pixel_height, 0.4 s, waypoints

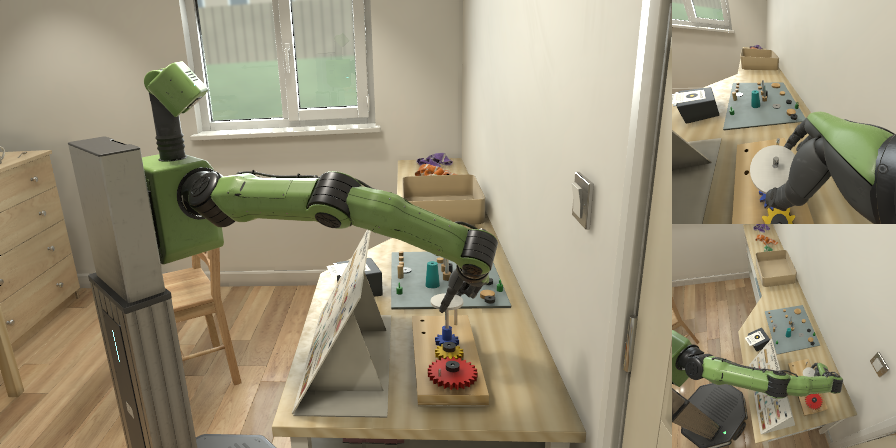R 220 588 1147, -37 90 25, 59 2 80, 41, tips 15 9 125, 15 85 125, 7 45 62, -10 42 56. Base. Camera 737, -2 32 95, 100 6 0

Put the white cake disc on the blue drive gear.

R451303138500503500485t501514499i501486499m500500500r500500500 B500500500
